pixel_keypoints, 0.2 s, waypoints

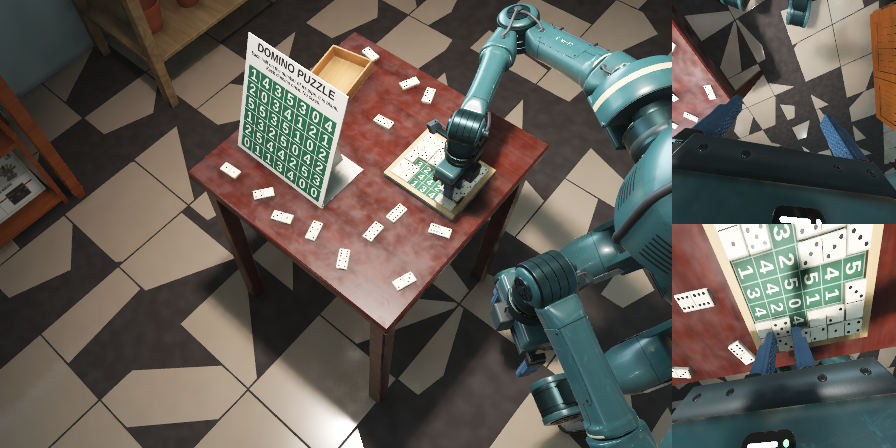R 259 -79 1323, 5 51 86, 67 -66 35, 23. L 279 175 949, 4 50 86, 18 85 -50, 110. Base. Camera 1879, -4 -50 -86

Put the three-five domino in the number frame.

R622401505610456506619443504 B500500500
